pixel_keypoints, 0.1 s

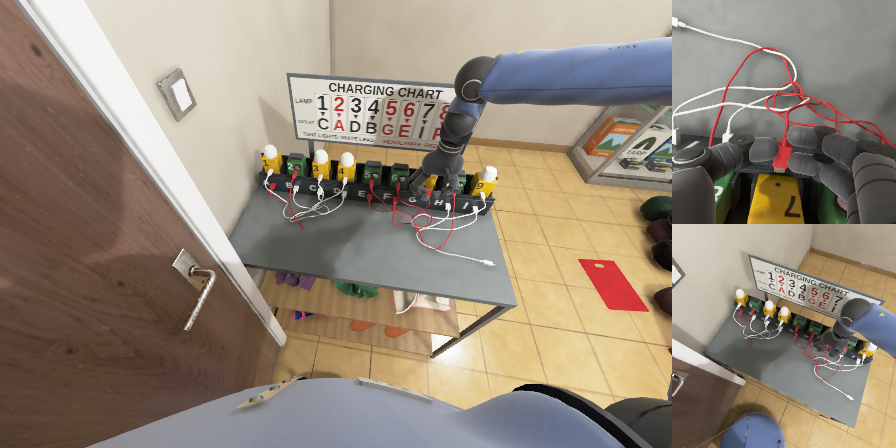R 302 -89 819, -2 63 78, -99 -10 6, 8, tips 0 -17 157, 15 12 159, -15 15 159. Base. Camera 712, 0 -62 -79

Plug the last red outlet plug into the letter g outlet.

R598426555590467550584466549t500513493i500489494m500488494 B500500500
